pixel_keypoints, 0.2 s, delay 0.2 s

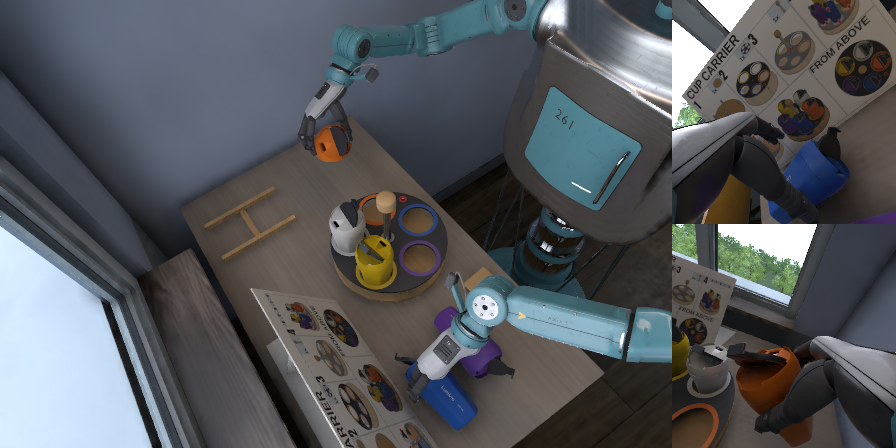R -13 -189 1069, 21 80 57, -92 36 -16, 74, tips 15 1 126, 21 91 126, 4 90 125. L 190 283 878, 14 56 81, 77 -58 26, 96, tips 15 12 123, 22 -104 125, 4 -106 125. Base. Camera 1015, -12 -54 -83

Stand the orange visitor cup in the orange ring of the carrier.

R501316503532387468499402473t501531499i499479499m500491499 L600687500t500500500i500499500m500500500 B500500500
